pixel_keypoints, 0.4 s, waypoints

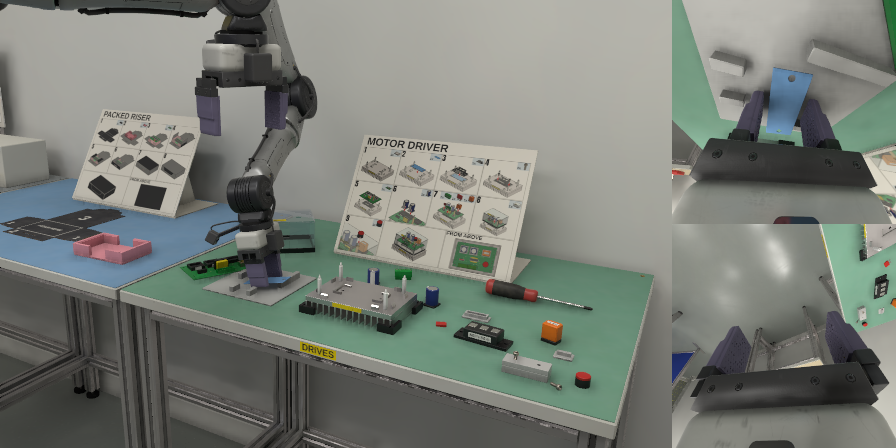R -126 -139 892, -1 96 28, 76 -17 63, 94. L -143 108 1338, 16 97 20, 39 -25 88, 48. Base. Camera 1349, 1 -96 -28

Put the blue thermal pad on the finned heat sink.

L419492500436571494424583506 B500500500
